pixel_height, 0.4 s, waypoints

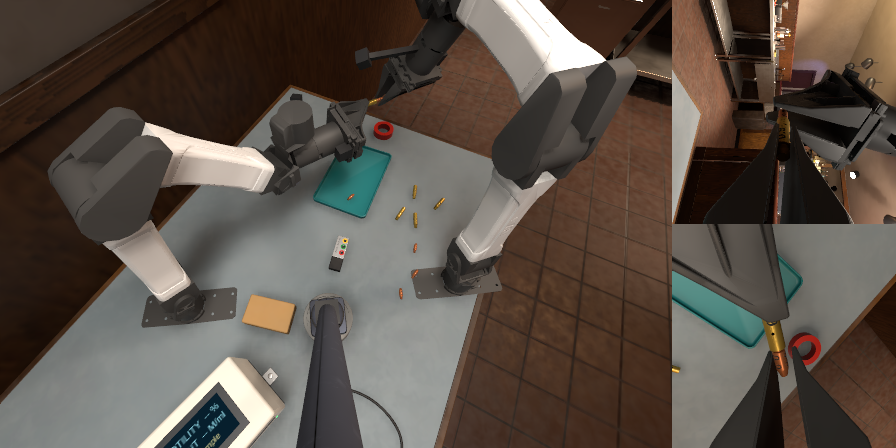R 96 400 517, -27 93 25, -45 -35 82, 13. L 57 400 498, 86 0 51, 8 -99 -13, 9. Camera 626, 0 88 47, 100 0 0

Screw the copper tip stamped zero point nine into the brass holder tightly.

R379096227498500499531 L364105226525502513491
